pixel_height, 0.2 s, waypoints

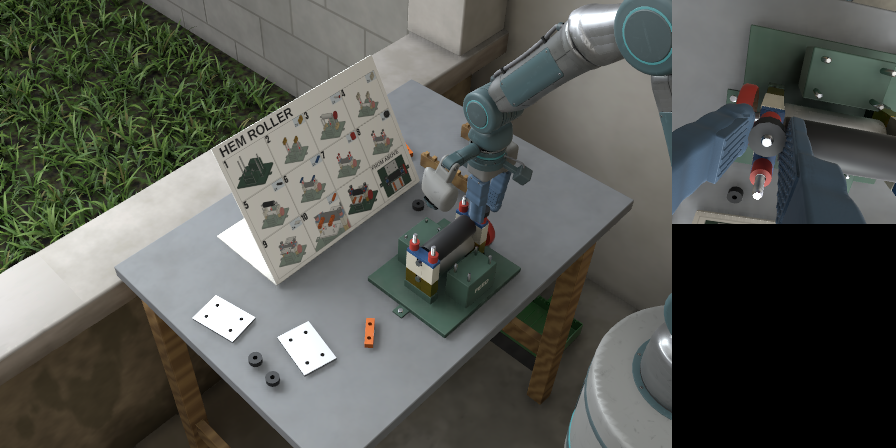R 233 1039 1036, 0 100 0, -79 0 -62, 23. Base. Camera 1189, -2 72 70, 100 3 0

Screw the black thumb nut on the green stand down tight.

R476210150501544501477 B500500500
